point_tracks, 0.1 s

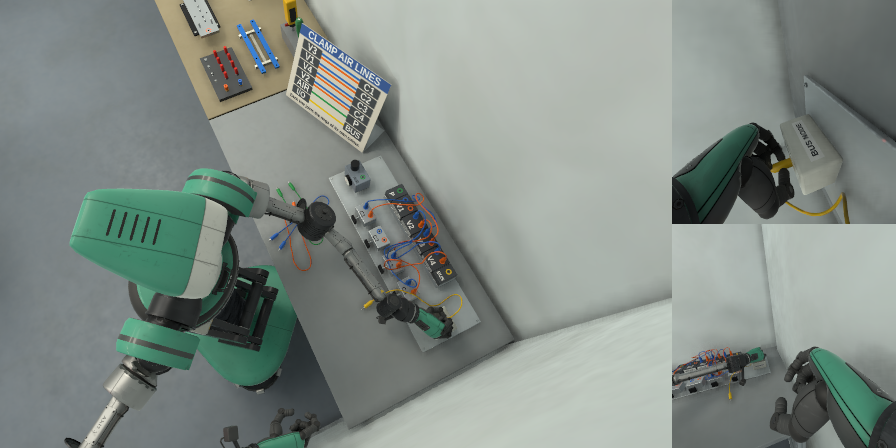R -82 438 1013, 24 -36 90, 97 8 -23, 13, tips 17 27 107, 17 67 108, 6 43 74, -10 41 66, -22 39 60. L 351 293 1345, 81 -20 55, -43 -84 33, 3, tips 16 -34 105, 18 -60 108, 6 -45 63, -10 -42 56, -22 -42 50. Base. Camera 1425, 0 -37 -93
0: (281.9, 452.7, 0.905)
1: (293.3, 408.6, 1.017)
2: (306.7, 411.2, 1.009)
3: (0.017, 0.027, 0.107)
4: (0.017, 0.067, 0.108)
5: (0.006, 0.043, 0.074)
6: (-0.010, 0.041, 0.066)
7: (-0.022, 0.039, 0.060)
10: (420.8, 330.3, 1.279)
11: (446.0, 313.9, 1.349)
12: (449.8, 320.6, 1.341)
13: (0.016, -0.034, 0.105)
14: (0.018, -0.060, 0.108)
15: (0.006, -0.045, 0.063)
16: (-0.010, -0.042, 0.056)
17: (-0.022, -0.042, 0.050)
base: (0.000, 0.000, 0.000)

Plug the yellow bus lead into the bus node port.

0: (282.2, 452.6, 0.905)
1: (293.5, 408.6, 1.017)
2: (307.0, 411.1, 1.010)
3: (0.017, 0.026, 0.107)
4: (0.017, 0.067, 0.107)
6: (-0.010, 0.040, 0.066)
10: (420.8, 330.2, 1.281)
11: (445.5, 313.0, 1.351)
12: (450.3, 321.3, 1.342)
13: (0.017, -0.029, 0.105)
14: (0.018, -0.065, 0.107)
15: (0.006, -0.044, 0.065)
17: (-0.022, -0.041, 0.052)
